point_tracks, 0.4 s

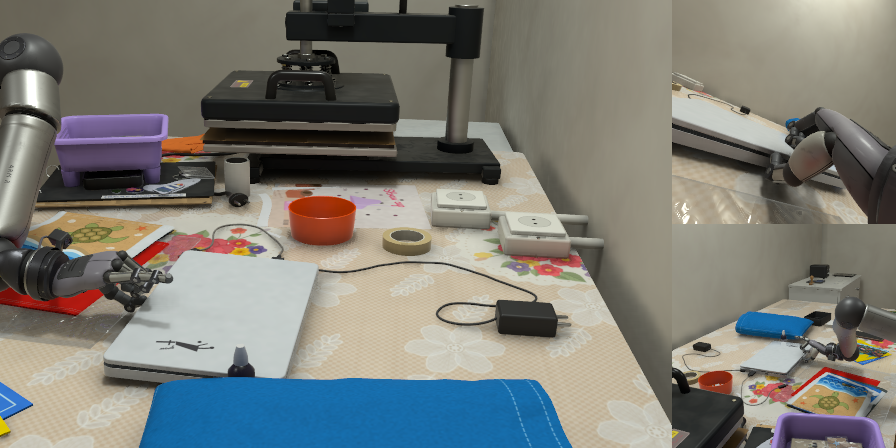R -224 91 873, 75 55 37, 64 -47 -61, 1, tips 13 21 92, 17 32 57, 6 37 62, -15 122 82. Camera 430, 2 -94 -35
0: (67.6, 244.7, 0.829)
1: (150.1, 300.0, 0.879)
2: (158.4, 293.1, 0.866)
3: (0.013, 0.021, 0.092)
4: (0.017, 0.032, 0.057)
5: (0.006, 0.037, 0.062)
6: (-0.015, 0.122, 0.082)

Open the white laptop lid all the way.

0: (64.6, 250.6, 0.821)
1: (150.6, 299.4, 0.878)
2: (158.0, 294.1, 0.865)
3: (0.014, 0.022, 0.091)
4: (0.017, 0.031, 0.058)
6: (-0.015, 0.121, 0.082)
